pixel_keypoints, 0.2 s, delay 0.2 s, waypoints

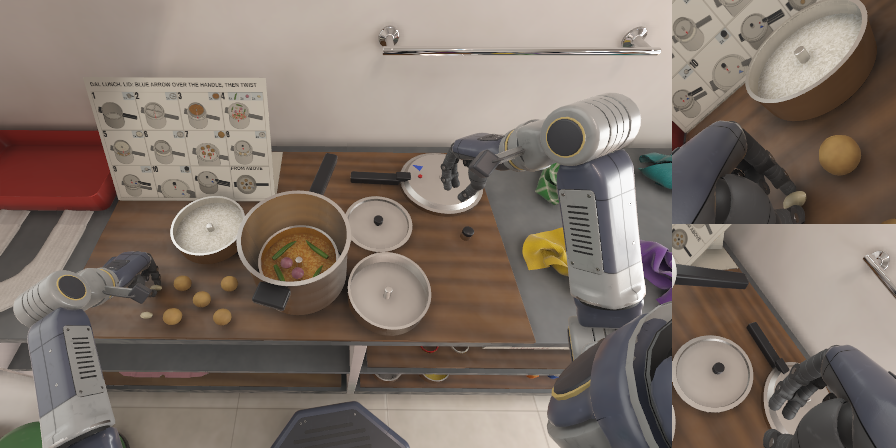R 217 -63 583, 0 58 81, -40 -75 53, 15, tips 15 31 125, 24 62 125, 6 62 126, -10 41 66, -21 39 60. L -401 135 721, 0 56 83, -3 83 -56, 4, tips 15 -31 125, 16 -56 126, 6 -44 74, -10 -40 66, -21 -39 59. Base. Head -9 54. Camera 693, 0 -58 -81

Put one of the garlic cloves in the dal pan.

R644365501627457498613434503t500500500i500500500m500499500r500500499l500501499 L287547487315592491318581486t501489497i502510497m500500495r500500495l500500497 B500500500 E501500
